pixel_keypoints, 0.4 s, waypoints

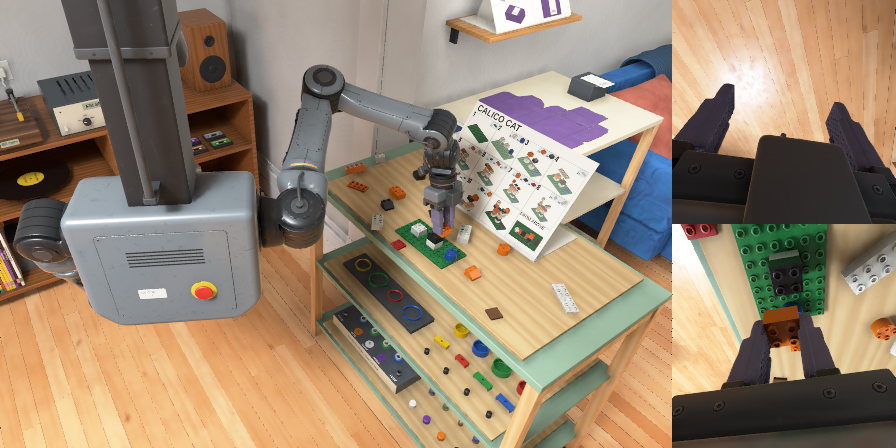R 283 6 1393, 10 87 49, 80 -36 48, 30. L -564 78 1727, -3 78 62, 99 -5 11, 94. Base. Camera 1755, 2 -78 -62

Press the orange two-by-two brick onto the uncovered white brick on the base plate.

R584429554580491554590484549 L321491500 B500500500
